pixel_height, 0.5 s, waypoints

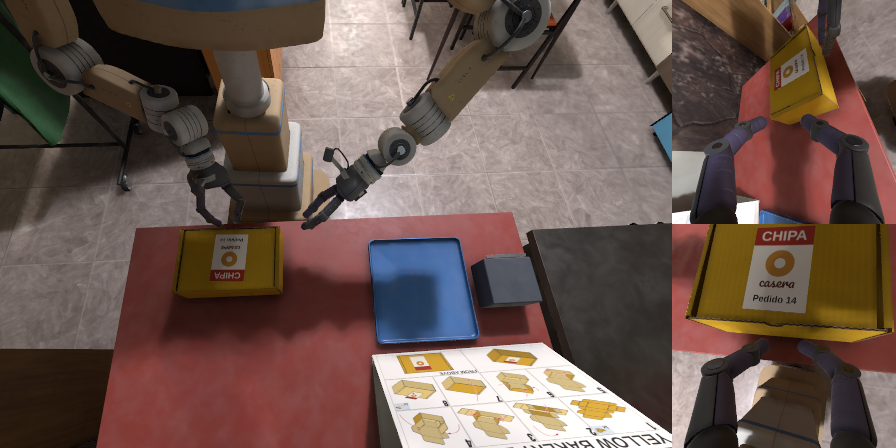R -234 726 299, 21 82 -54, -98 16 -12, 32, tips 0 -25 146, 0 24 146. L -30 627 265, -74 50 -46, -1 67 74, 39, tips 0 28 146, 0 -28 147. Base. Camera 800, 4 93 37, 100 -5 0

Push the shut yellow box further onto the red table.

R200198138501500500501t500500500i500500500 L307217173500500500501t500500500i500500500 B500500500
